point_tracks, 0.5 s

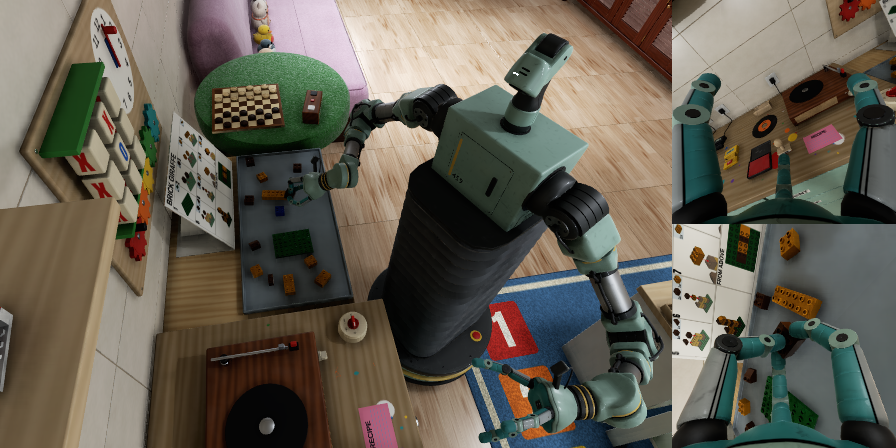R -156 -109 1390, -78 19 60, 57 61 55, 16, tips 0 -7 138, 20 3 143, -20 3 143. L 288 344 742, -100 6 0, -5 -82 57, 142, tips 0 82 147, 71 -41 147, -71 -41 147. Base. Camera 1138, 3 -60 -80
0: (316.2, 183.6, 1.318)
1: (287.2, 188.7, 1.380)
2: (293.7, 195.3, 1.400)
3: (0.000, -0.007, 0.138)
4: (0.020, 0.003, 0.143)
5: (-0.020, 0.003, 0.143)
10: (553.1, 402.8, 0.742)
11: (477.8, 362.6, 0.788)
12: (501.7, 457.0, 0.696)
13: (0.000, 0.082, 0.147)
14: (0.071, -0.041, 0.147)
15: (-0.071, -0.041, 0.147)
base: (0.000, 0.000, 0.000)

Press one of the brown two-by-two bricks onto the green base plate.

0: (327.8, 206.9, 1.286)
1: (297.5, 221.8, 1.328)
2: (301.5, 224.4, 1.342)
3: (0.000, -0.005, 0.137)
4: (-0.017, -0.004, 0.118)
5: (0.017, -0.004, 0.118)
10: (553.1, 402.7, 0.742)
11: (477.8, 362.6, 0.788)
12: (501.7, 456.9, 0.695)
